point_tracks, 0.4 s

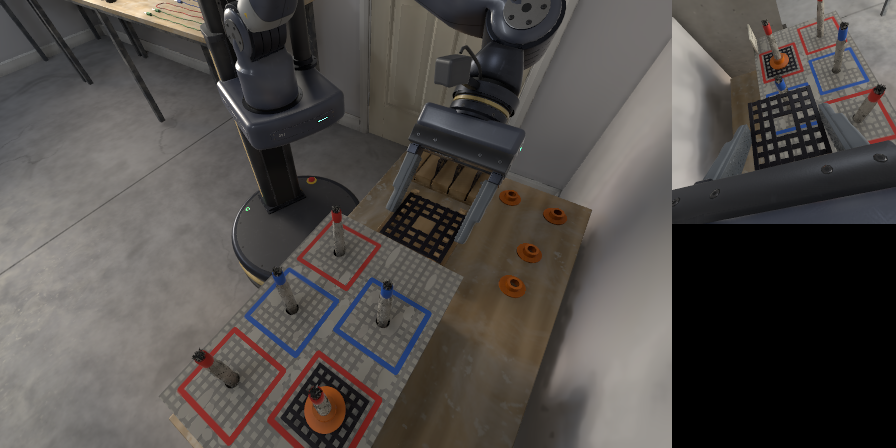R 110 -8 379, -39 90 17, -80 -43 41, 78. Base. Camera 609, -6 -61 -79
0: (473.4, 120.0, 0.358)
1: (466.3, 234.1, 0.358)
2: (390.8, 199.8, 0.399)
base: (0.000, 0.000, 0.000)

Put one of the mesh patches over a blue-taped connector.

0: (461.3, 136.8, 0.345)
1: (451.4, 254.0, 0.346)
2: (379.3, 218.6, 0.384)
